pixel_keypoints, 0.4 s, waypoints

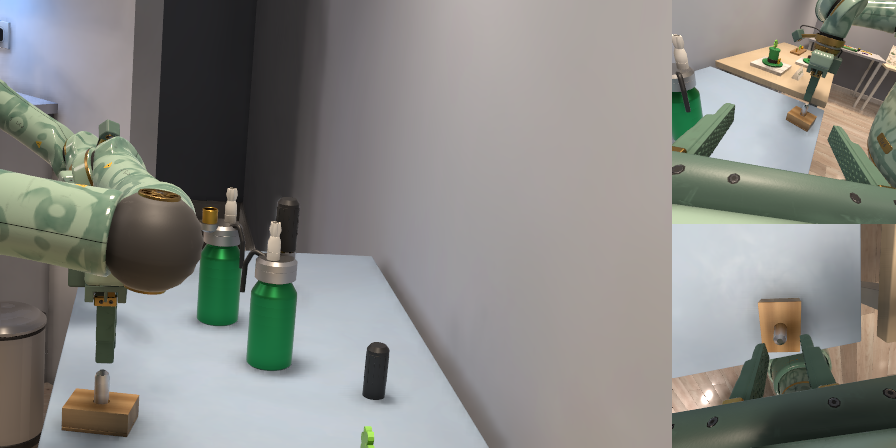R -276 146 1316, -8 96 25, 15 26 -95, 36. L -313 -8 1562, 42 44 -79, -89 4 -45, 104. Base. Camera 1457, 9 -96 -25

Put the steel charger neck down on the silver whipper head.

R269600514268725514264754514 L260438500 B500500500
